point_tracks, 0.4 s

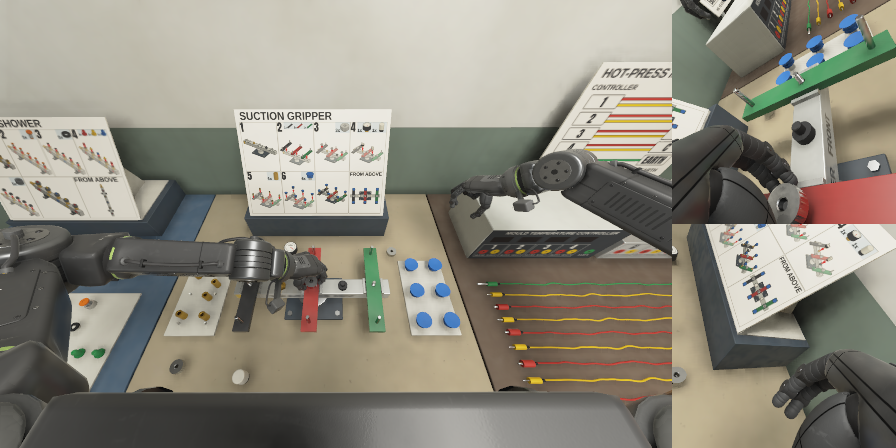R 327 -39 571, 0 62 79, -64 -60 47, 40, tips 13 13 105, 20 65 106, 5 65 105, -9 34 55, -18 33 50. L -62 148 559, -1 63 78, -86 38 -32, 28, tips 13 -20 104, 20 -61 105, 5 -60 105, -8 -33 53, -18 -33 47. Base. Head 0 52. Camera 649, 0 -61 -79
0: (488.8, 170.0, 0.477)
1: (474.1, 214.6, 0.557)
2: (452.7, 201.2, 0.585)
3: (0.013, 0.013, 0.105)
4: (0.020, 0.065, 0.106)
5: (0.005, 0.065, 0.105)
6: (-0.009, 0.034, 0.055)
7: (-0.018, 0.033, 0.050)
10: (305.9, 257.9, 0.465)
11: (301.2, 286.8, 0.551)
12: (318.7, 277.7, 0.567)
13: (0.013, -0.020, 0.104)
14: (0.020, -0.061, 0.105)
15: (0.005, -0.060, 0.105)
16: (-0.008, -0.033, 0.053)
17: (-0.018, -0.033, 0.047)
base: (0.000, 0.000, 0.000)
head: (-0.002, 0.909)

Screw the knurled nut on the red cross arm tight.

0: (489.0, 170.1, 0.477)
1: (474.3, 214.7, 0.557)
2: (452.9, 201.2, 0.586)
4: (0.020, 0.066, 0.105)
7: (-0.017, 0.033, 0.050)
10: (305.3, 256.8, 0.464)
11: (305.2, 285.4, 0.551)
12: (315.7, 275.7, 0.567)
13: (0.014, -0.031, 0.102)
14: (0.020, -0.056, 0.105)
15: (0.005, -0.055, 0.104)
16: (-0.008, -0.034, 0.054)
17: (-0.017, -0.033, 0.048)
head: (0.001, 0.907)
